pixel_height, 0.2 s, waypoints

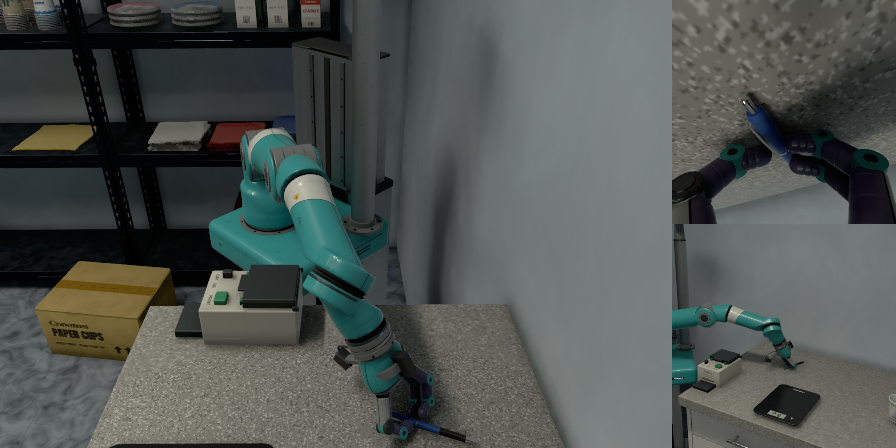R 103 607 480, 45 86 -23, 58 -9 81, 9, tips 0 -16 109, 10 6 109, -10 10 109. Camera 612, 0 52 85, 100 1 0

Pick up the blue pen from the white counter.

R391409009500484500491t500514492i500493494m500491495
